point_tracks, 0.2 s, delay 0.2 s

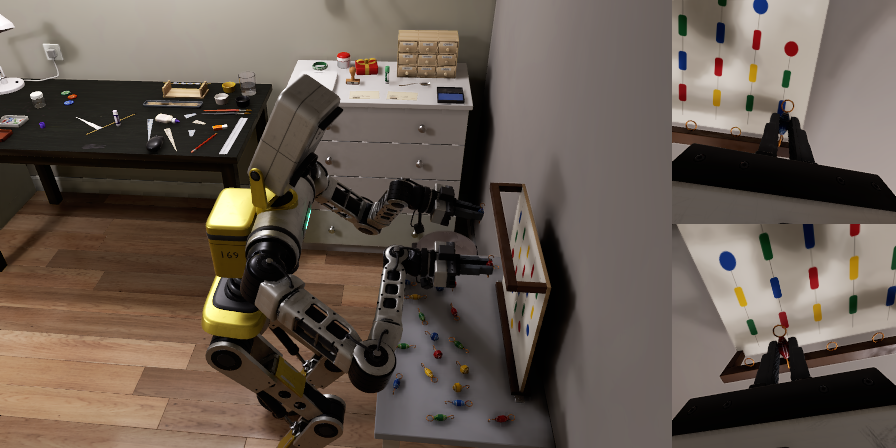R 348 98 1347, 99 5 -11, 12 -60 79, 14. L 367 -28 1516, 97 24 3, 13 -65 75, 14. Base. Camera 1205, -3 -80 -61
0: (433.3, 262.4, 1.360)
1: (486.6, 270.3, 1.333)
2: (485.4, 260.5, 1.360)
10: (432.0, 201.0, 1.512)
11: (476.4, 207.9, 1.529)
12: (477.0, 216.3, 1.504)
base: (0.000, 0.000, 0.000)

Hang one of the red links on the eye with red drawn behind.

0: (433.3, 262.3, 1.360)
1: (486.5, 269.5, 1.335)
2: (485.4, 261.1, 1.358)
10: (433.1, 200.8, 1.509)
11: (477.9, 207.7, 1.523)
12: (478.7, 214.4, 1.500)
